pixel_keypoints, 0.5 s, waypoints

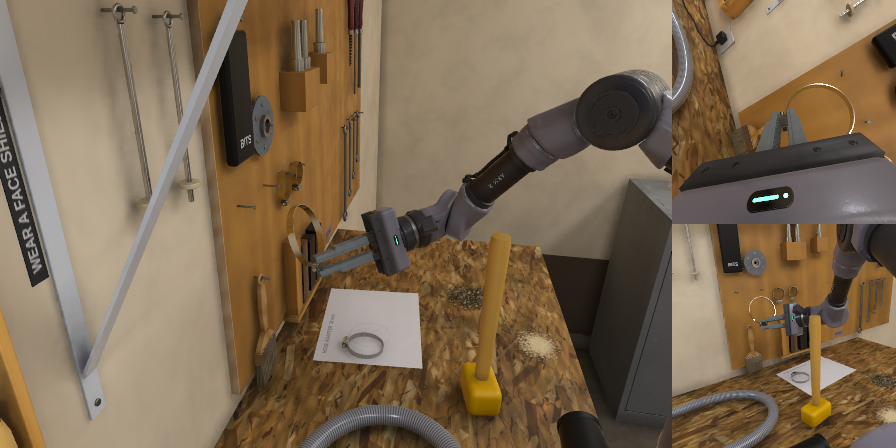R -22 68 827, -91 32 -24, -29 -94 -16, 13. Camera 636, -1 -92 -39

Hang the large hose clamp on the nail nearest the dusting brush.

R526531450459563430458546426
